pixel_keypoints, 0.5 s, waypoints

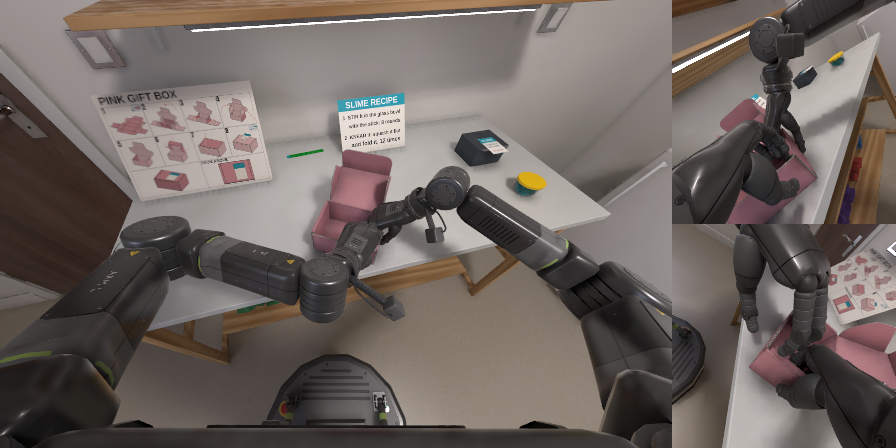R 123 47 597, 5 62 78, -97 -15 19, 5, tips 16 48 123, 21 68 125, 5 67 123, -12 67 121, -27 67 109. L 77 63 522, 19 29 94, -43 88 -19, 40, tips 15 -19 125, 21 -75 125, 4 -75 125, -13 -75 121, -28 -77 109. Base. Head 0 48. Camera 1331, 0 -61 -79

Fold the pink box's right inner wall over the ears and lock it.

R550480497550526496538522499t500497500i500502500m500502500r500502500l500500500 L529525514526556512536526510t500500500i500501500m500500500r500500500l500500500 B500500500 E501501
